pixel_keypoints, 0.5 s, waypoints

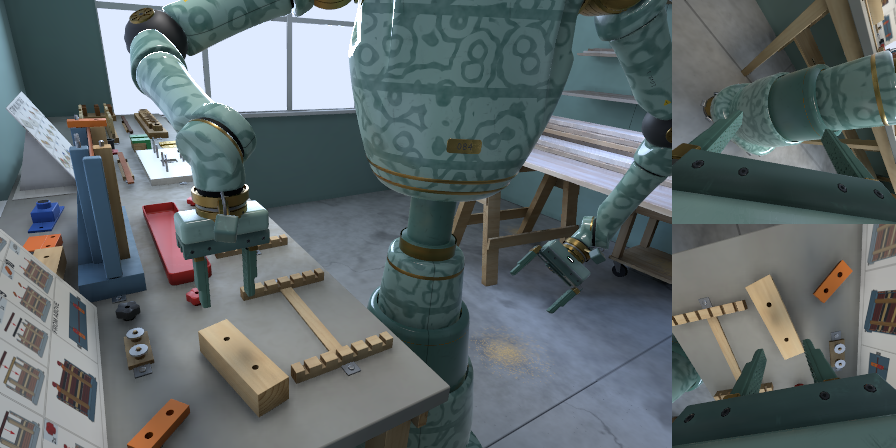R -151 94 577, -4 92 40, -86 17 -49, 52. L 479 159 1001, -75 66 -4, -66 -73 17, 110. Base. Camera 1258, 4 -92 -39

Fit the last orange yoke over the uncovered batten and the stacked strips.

R344564423380688395326682462 L731547500 B500500500
